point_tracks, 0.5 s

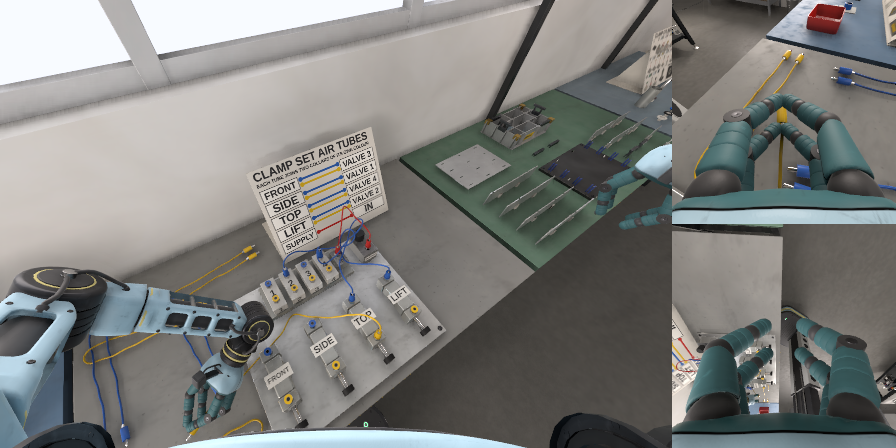R 539 -22 497, -12 68 73, 58 64 -50, 25, tips 19 -20 131, 19 21 131, -19 20 131, -19 -21 131. L -285 397 538, -51 86 -8, -82 -45 35, 0, tips 19 4 133, 19 -7 134, -19 -10 133, -19 4 132. Base. Head -1 52. Camera 732, 0 -62 -79
0: (686.7, 157.6, 0.410)
1: (604.6, 204.5, 0.508)
2: (631.1, 219.2, 0.486)
3: (0.019, -0.020, 0.131)
4: (0.019, 0.021, 0.131)
5: (-0.019, 0.020, 0.131)
6: (-0.019, -0.021, 0.131)
10: (228.1, 363.2, 0.547)
11: (193.8, 412.1, 0.541)
12: (200.0, 419.0, 0.534)
13: (0.019, 0.004, 0.133)
14: (0.019, -0.007, 0.134)
15: (-0.019, -0.010, 0.133)
16: (-0.019, 0.004, 0.132)
base: (0.000, 0.000, 0.000)
head: (-0.015, 0.905)

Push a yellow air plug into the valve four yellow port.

0: (686.7, 157.6, 0.410)
1: (604.7, 204.6, 0.508)
2: (631.0, 219.1, 0.486)
6: (-0.019, -0.020, 0.131)
10: (226.3, 336.5, 0.472)
11: (194.6, 384.9, 0.490)
12: (200.8, 392.8, 0.482)
13: (0.019, -0.005, 0.128)
14: (0.019, 0.009, 0.127)
15: (-0.019, 0.004, 0.127)
16: (-0.019, -0.008, 0.127)
